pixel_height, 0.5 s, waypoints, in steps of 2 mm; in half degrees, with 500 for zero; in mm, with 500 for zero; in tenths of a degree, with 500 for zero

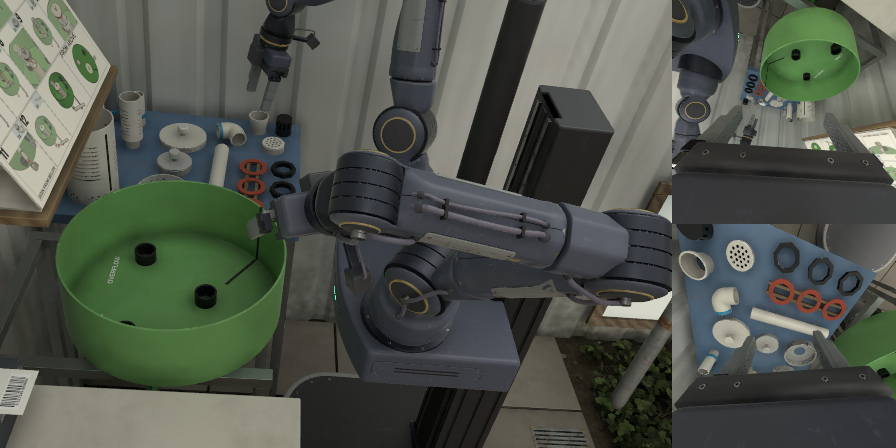R -72 758 1360, -19 98 -9, 44 0 -90, 76. L 25 567 695, -27 73 63, -92 0 -39, 110. Base. Camera 1749, 8 63 77, 99 -13 0

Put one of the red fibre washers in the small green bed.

R254157410516438481500 L296222591 B500500500
